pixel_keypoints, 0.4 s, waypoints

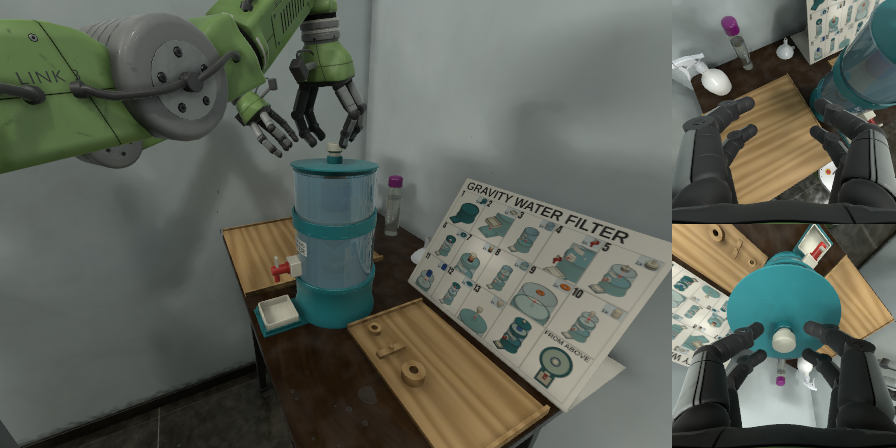R -8 -159 551, 10 82 56, -92 -15 37, 43, tips 18 -29 147, 18 30 146, -18 30 147, -18 -30 147. L -130 -207 787, 66 70 27, -6 41 -91, 66, tips 19 41 147, 18 -41 147, -18 -41 146, -18 41 147. Base. Camera 471, 1 -91 -42

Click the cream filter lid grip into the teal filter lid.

R487277502510385507481382503t500501500i500499500m500499500r500501500 L416325501447385506453377497t500500500i500500500m500500500r500500500 B500500500
